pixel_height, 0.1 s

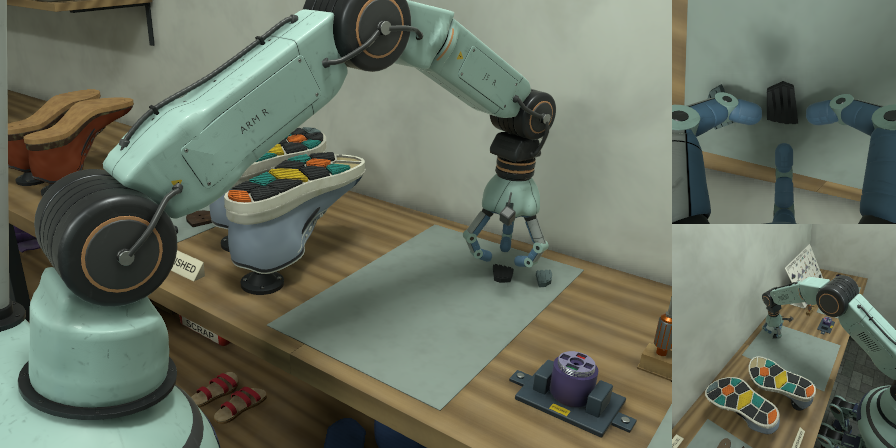R 280 511 992, -1 100 0, -68 -1 74, 44, tips 0 -30 133, 26 15 133, -26 15 133. Base. Camera 542, 0 41 91, 100 0 0

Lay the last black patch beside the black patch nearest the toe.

R503265018500499499501t500500500i500500500m500500500 B500500500
